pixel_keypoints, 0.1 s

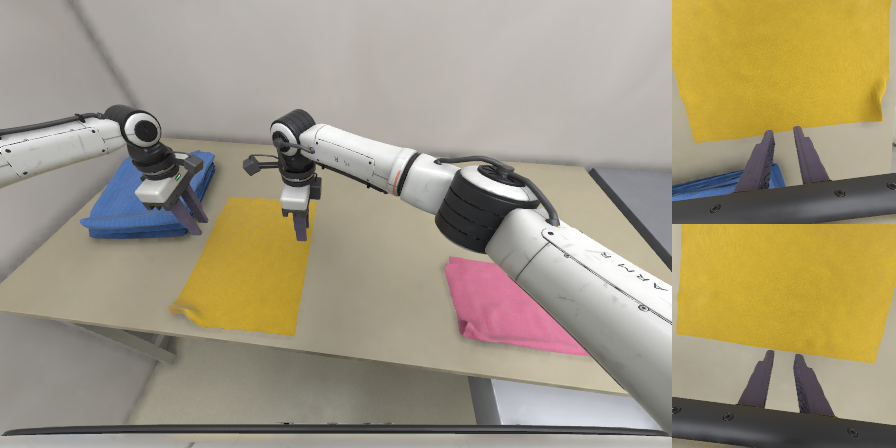R -82 15 608, -5 64 76, 6 -76 64, 30. L -344 1 617, 0 65 76, -6 76 -65, 29. Base. Head 0 50. Camera 1370, 0 -64 -77

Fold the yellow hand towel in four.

R459455498462519500465496500 L336445502355511504364487503 B500500500
